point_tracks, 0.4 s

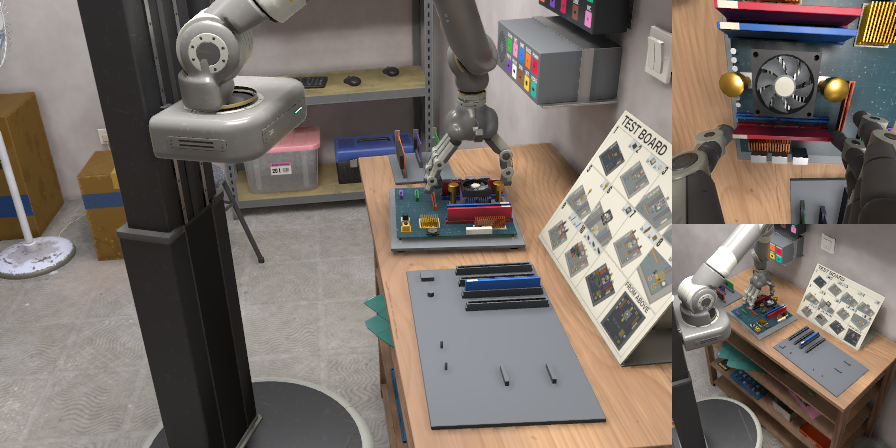R 304 -103 1580, 8 88 47, -100 4 9, 127, tips 0 -78 176, 30 95 176, 0 72 178, -30 94 176. Base. Camera 717, -7 -89 -46
0: (470.5, 126.9, 1.524)
1: (503.1, 175.7, 1.573)
2: (437.0, 178.8, 1.586)
3: (0.000, -0.078, 0.176)
4: (0.030, 0.095, 0.176)
5: (0.000, 0.072, 0.178)
6: (-0.030, 0.094, 0.176)
base: (0.000, 0.000, 0.000)

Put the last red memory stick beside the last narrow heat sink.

0: (470.6, 127.2, 1.524)
1: (505.1, 176.0, 1.573)
2: (435.0, 179.2, 1.587)
3: (0.000, -0.083, 0.177)
4: (0.030, 0.096, 0.176)
5: (0.000, 0.077, 0.179)
